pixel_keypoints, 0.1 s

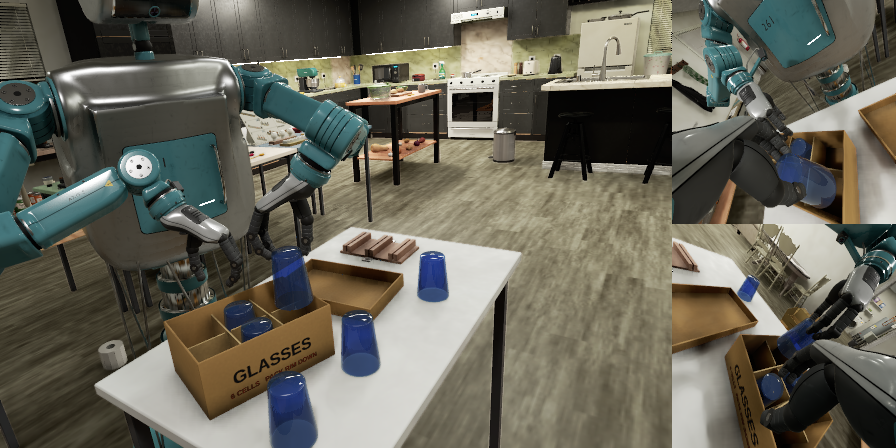R -217 93 824, 8 94 33, 95 3 -32, 51, tips 15 13 125, 21 79 125, 4 80 126. L -84 42 771, 10 94 33, 99 -5 -16, 43, tips 15 -17 124, 21 -74 125, 4 -77 125. Base. Camera 498, -8 -94 -33

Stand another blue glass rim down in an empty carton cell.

R369482500365573499396577501t500500500i500500500m500500500 L441441507465540507438542504t501482496i499510498m501508498 B500500500
